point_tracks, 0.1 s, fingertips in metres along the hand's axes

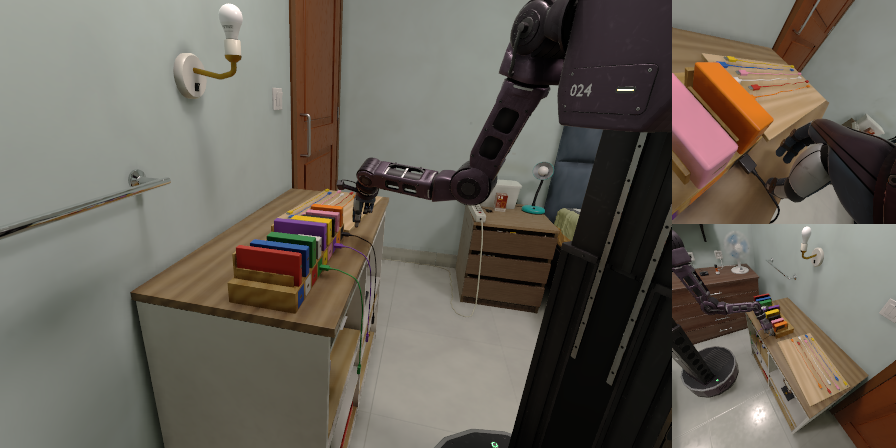R 64 -9 1089, -12 93 35, 5 -34 94, 27, tips 12 20 105, 20 59 105, 5 59 105, -8 34 52, -18 33 48. Base. Camera 1214, 3 -94 -34
0: (361.5, 182.8, 1.047)
1: (355.7, 222.9, 1.067)
2: (355.6, 217.8, 1.111)
3 thumb: (0.012, 0.020, 0.105)
4 index: (0.020, 0.059, 0.105)
5 middle: (0.005, 0.059, 0.105)
6 ring: (-0.008, 0.034, 0.052)
7 little: (-0.018, 0.033, 0.048)
base: (0.000, 0.000, 0.000)

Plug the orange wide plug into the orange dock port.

0: (369.3, 178.1, 1.045)
1: (363.3, 218.4, 1.063)
2: (360.6, 213.6, 1.106)
3 thumb: (0.013, 0.020, 0.105)
6 ring: (-0.008, 0.034, 0.054)
7 little: (-0.017, 0.033, 0.049)
